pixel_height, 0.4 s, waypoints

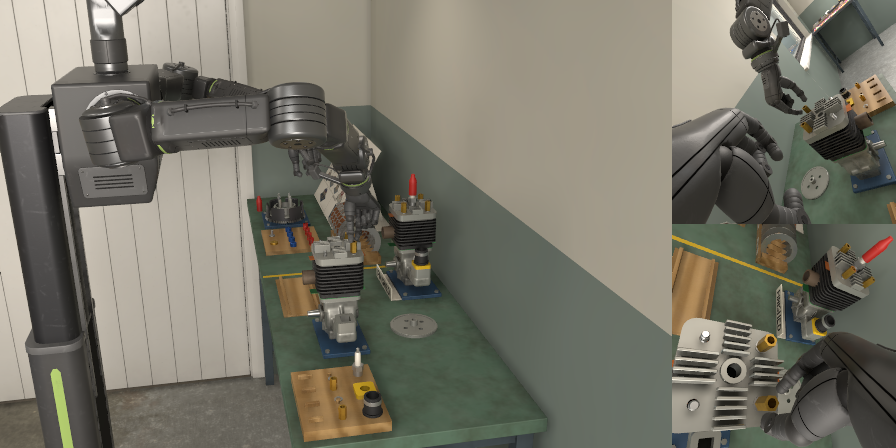R 30 529 1394, -12 96 -25, 40 27 87, 11, tips 12 23 105, 13 56 105, 6 36 62, -8 33 55, -18 33 49. L -83 462 1632, 17 95 -26, -51 31 80, 18, tips 14 -18 90, 14 -60 91, 5 -36 62, -8 -34 55, -18 -32 50. Base. Camera 776, -1 34 94, 100 2 0

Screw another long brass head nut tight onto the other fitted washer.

R353238242508377501499t500500500i500500500m500500500r500500500l500500499 L304176313500500501501t500500500i500501500m500500500r500500500l501500500 B501500500
